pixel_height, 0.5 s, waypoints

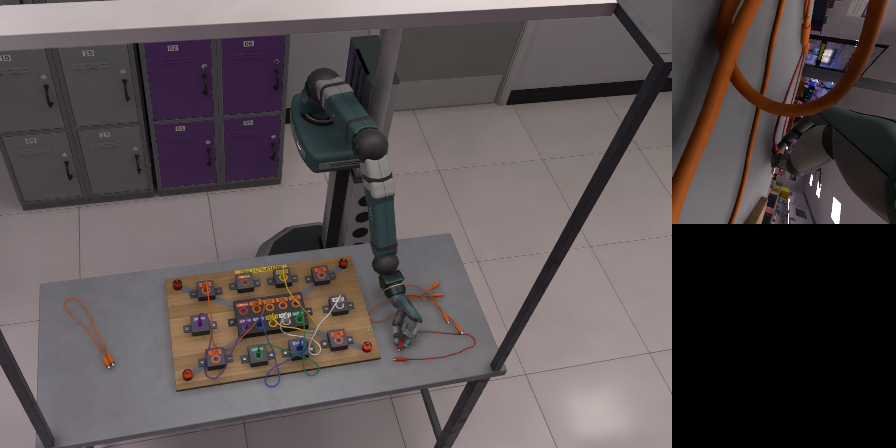R 373 1833 1077, -26 55 -79, 93 -7 -36, 0, tips 14 37 124, 16 58 125, 7 45 63. Base. Camera 1846, 8 77 63, 100 -10 0

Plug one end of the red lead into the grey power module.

R400342009501500500506t500495500i499505500m500500500 B500500500
